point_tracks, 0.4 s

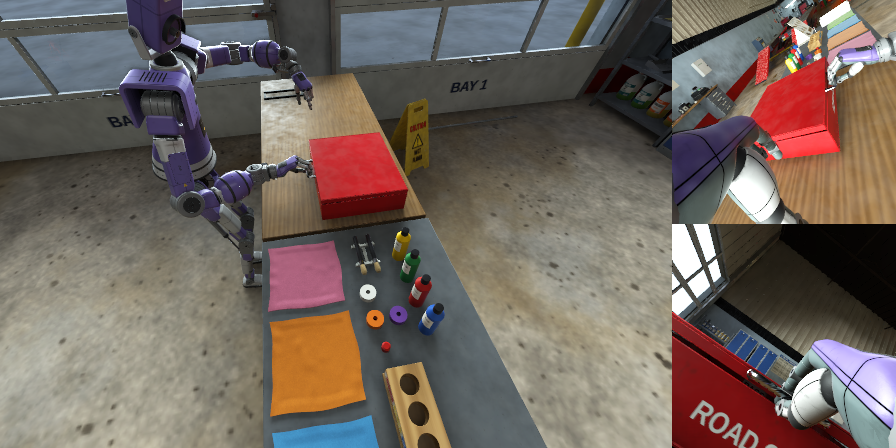R -118 -234 1217, 82 24 52, 54 -62 -57, 0, tips 15 47 122, 18 54 125, 5 49 123, -13 48 121. L -153 -587 1376, 8 70 71, -65 -51 57, 53, tips 15 0 125, 15 -94 125, 6 -43 75, -10 -40 66. Base. Camera 1734, -2 -64 -76
0: (282.6, 159.2, 1.155)
1: (306.8, 170.9, 1.223)
2: (309.0, 167.5, 1.212)
3: (0.015, 0.047, 0.122)
4: (0.018, 0.054, 0.125)
5: (0.005, 0.049, 0.123)
6: (-0.013, 0.048, 0.121)
10: (299.7, 77.5, 1.291)
11: (299.6, 101.7, 1.397)
12: (308.3, 105.5, 1.355)
13: (0.015, 0.000, 0.125)
14: (0.015, -0.094, 0.125)
15: (0.006, -0.043, 0.075)
16: (-0.010, -0.040, 0.066)
base: (0.000, 0.000, 0.000)

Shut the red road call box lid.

0: (282.5, 160.1, 1.158)
1: (306.6, 171.7, 1.226)
2: (308.8, 168.4, 1.215)
3: (0.018, 0.067, 0.112)
4: (0.019, 0.039, 0.118)
5: (0.005, 0.045, 0.121)
6: (-0.012, 0.045, 0.120)
10: (299.7, 77.4, 1.290)
11: (299.6, 101.6, 1.396)
12: (308.3, 105.5, 1.354)
15: (0.006, -0.043, 0.074)
